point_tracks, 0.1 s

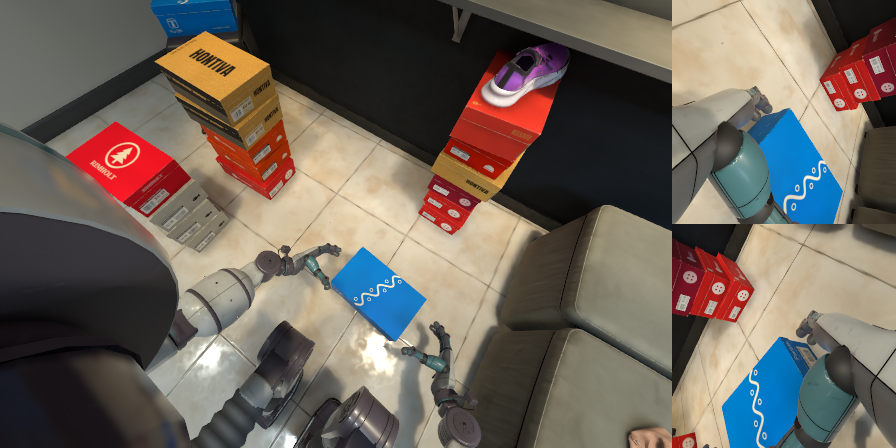R 265 353 801, -58 -62 53, 71 -7 70, 119, tips 21 -44 130, 30 160 130, 6 160 132. L 5 162 886, 90 43 4, -18 46 -87, 119, tips 21 44 130, 30 -159 131, 6 -160 132. Base. Head 37 65. Camera 1071, 0 -42 -91
0: (447.2, 366.0, 0.737)
1: (405.8, 340.5, 0.752)
2: (426.4, 324.2, 0.849)
3: (0.021, -0.044, 0.130)
4: (0.030, 0.160, 0.130)
5: (0.006, 0.160, 0.132)
10: (305.9, 253.8, 0.880)
11: (332.7, 280.9, 0.825)
12: (339.4, 256.9, 0.946)
13: (0.021, 0.044, 0.130)
14: (0.030, -0.159, 0.131)
15: (0.006, -0.160, 0.132)
base: (0.000, 0.000, 0.000)
head: (0.653, 1.136)

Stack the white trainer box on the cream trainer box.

0: (437.5, 365.4, 0.763)
1: (398.1, 339.7, 0.779)
2: (419.3, 324.8, 0.876)
10: (307.6, 256.8, 0.908)
11: (332.9, 283.8, 0.852)
12: (339.9, 260.3, 0.973)
15: (0.005, -0.160, 0.132)
